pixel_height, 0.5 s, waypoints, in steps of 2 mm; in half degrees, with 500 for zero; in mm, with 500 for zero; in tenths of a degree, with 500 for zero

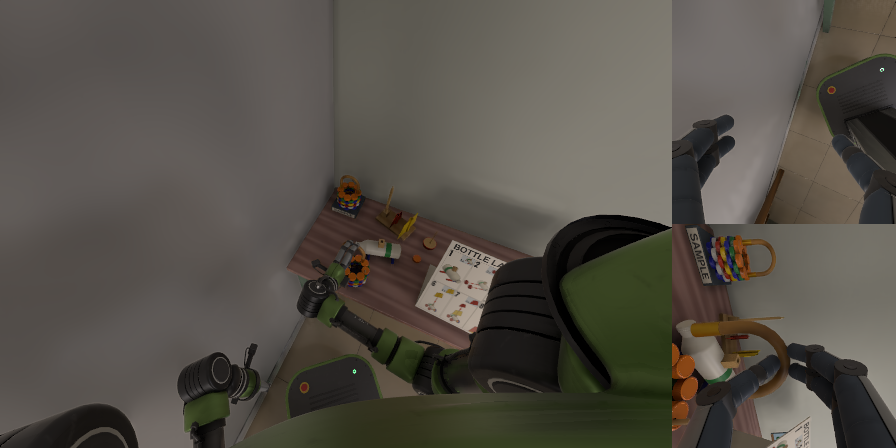R 56 732 394, 52 -1 86, -3 -100 1, 6, tips 0 -12 145, 12 11 146, -12 11 147. L -257 824 27, -27 96 10, 92 29 -25, 100, tips 0 59 145, 12 -58 147, -12 -58 146. Base. Camera 1783, 0 83 55, 100 0 0

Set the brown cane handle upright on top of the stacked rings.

R355256514502501499494t500508496i500493497m500491496 L243377480500500500501t500500500i500500499m500500500 B500500500
